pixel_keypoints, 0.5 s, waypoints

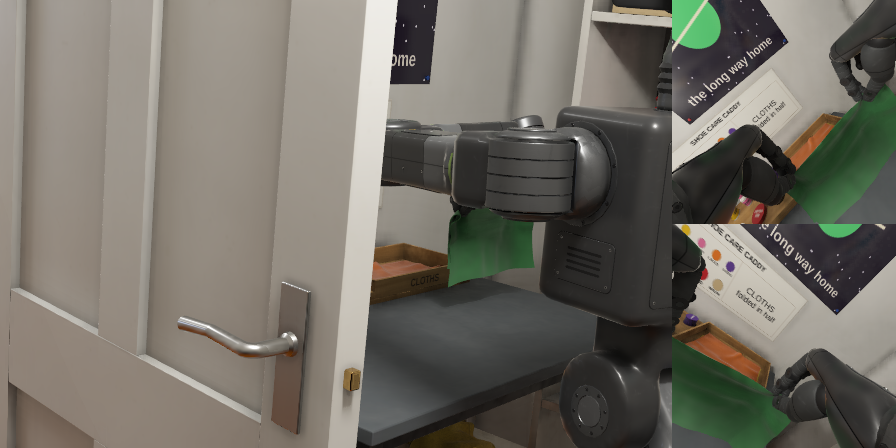R 344 -50 2047, -34 82 45, -61 -56 56, 0, tips 15 37 125, 24 48 125, 8 49 125, -10 43 56, -22 42 50. L 222 -33 1914, -27 82 51, 43 57 -69, 0, tips 15 -34 123, 23 -45 124, 6 -44 123, -10 -43 56, -22 -42 51. Base. Camera 537, 8 -98 -20

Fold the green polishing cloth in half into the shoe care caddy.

R701382505677467505670458505t503526489i496490495m497489494r499500500l500500500 L641388506622478505616470505t502480493i497509496m498507495r500500500l500500500 B567502551
